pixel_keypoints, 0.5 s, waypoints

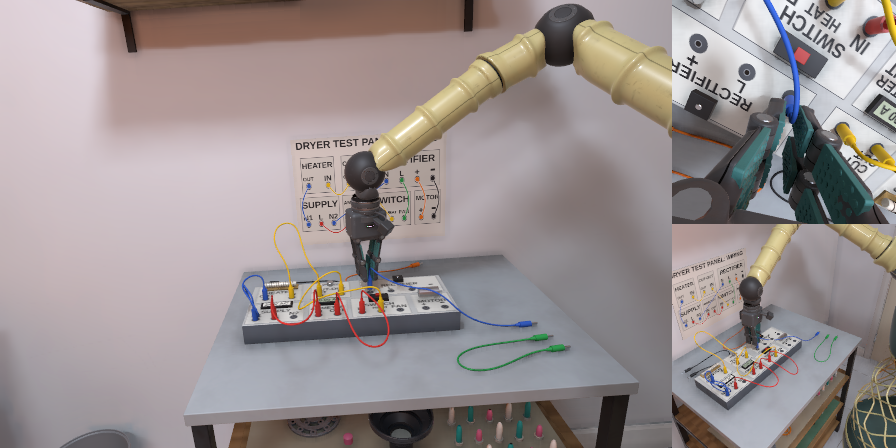R 71 106 999, 4 94 34, -96 13 -25, 10. Camera 499, -6 -95 -30

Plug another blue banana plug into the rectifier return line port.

R530503497534573502525575505
